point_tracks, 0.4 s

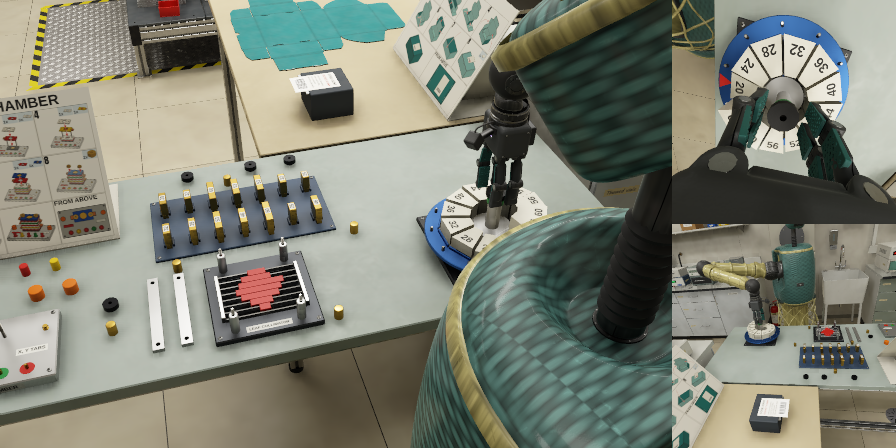R 295 -67 1255, 2 77 64, -22 -62 75, 51. Base. Camera 899, -1 -77 -64
0: (505.2, 130.4, 1.178)
1: (503.5, 197.8, 1.228)
2: (488.4, 175.4, 1.281)
base: (0.000, 0.000, 0.000)

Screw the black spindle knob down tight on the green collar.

0: (505.2, 130.7, 1.179)
1: (510.9, 195.6, 1.234)
2: (481.4, 177.9, 1.277)
base: (0.000, 0.000, -0.001)
